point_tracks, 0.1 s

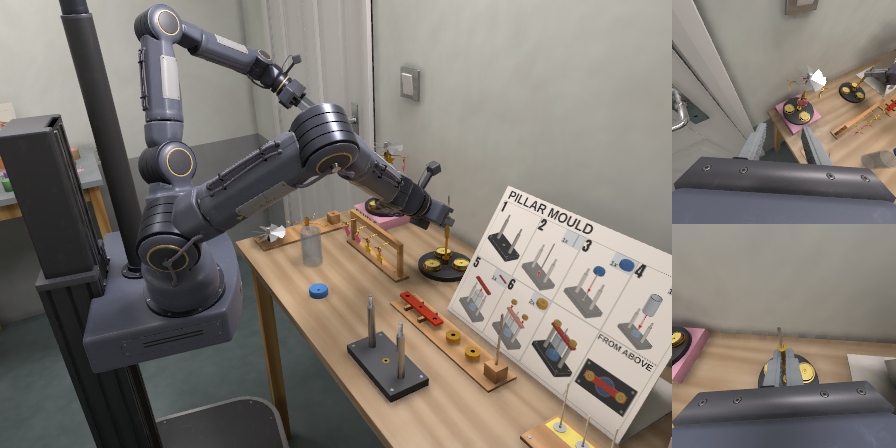R 270 -8 1240, 66 28 69, 61 32 -72, 5. L -54 -331 1538, 78 60 19, -14 45 -88, 50. Camera 699, -6 -89 -45
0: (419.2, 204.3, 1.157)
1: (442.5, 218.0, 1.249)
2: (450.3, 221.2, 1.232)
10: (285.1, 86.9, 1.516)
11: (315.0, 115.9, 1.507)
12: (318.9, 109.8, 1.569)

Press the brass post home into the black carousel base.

0: (419.1, 204.6, 1.157)
1: (438.5, 216.8, 1.258)
2: (454.2, 223.3, 1.222)
10: (285.0, 87.1, 1.515)
11: (315.0, 116.0, 1.507)
12: (318.8, 109.9, 1.569)
